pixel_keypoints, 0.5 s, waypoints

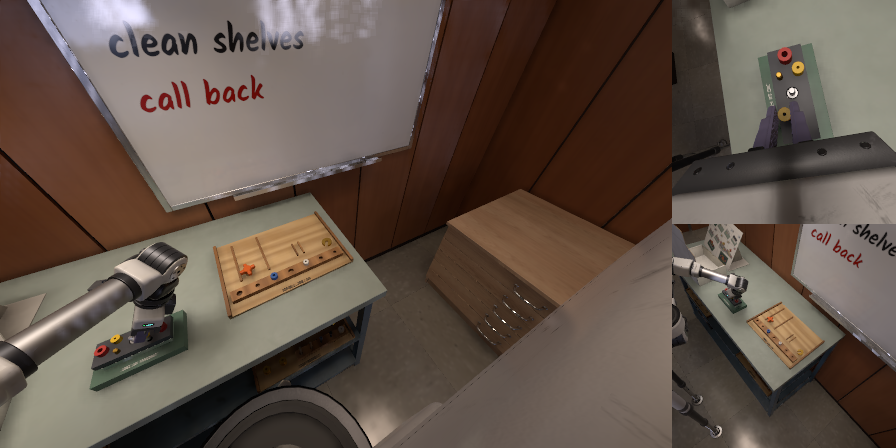R -456 253 524, -50 79 35, -47 -59 66, 18. Base. Camera 636, 0 -74 -68

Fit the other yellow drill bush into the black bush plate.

R319612516309669526309657504
